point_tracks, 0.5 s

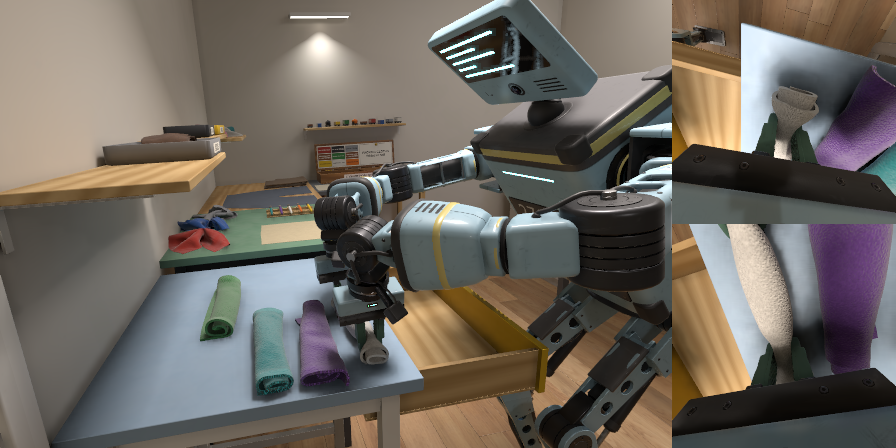R 27 182 830, 13 98 16, -98 16 -15, 19. L 61 214 697, 7 89 45, -97 16 -16, 19. Base. Camera 1162, -5 -97 -25
0: (340.5, 253.9, 0.810)
1: (356.7, 306.7, 0.832)
2: (338.9, 310.1, 0.827)
10: (366.9, 288.5, 0.642)
11: (358.6, 345.3, 0.694)
12: (379.4, 340.8, 0.700)
base: (0.000, 0.000, 0.000)

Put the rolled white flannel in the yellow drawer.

0: (341.1, 250.3, 0.809)
1: (356.1, 303.4, 0.831)
2: (340.2, 306.4, 0.825)
10: (367.2, 284.0, 0.640)
11: (359.4, 341.1, 0.692)
12: (378.6, 337.1, 0.698)
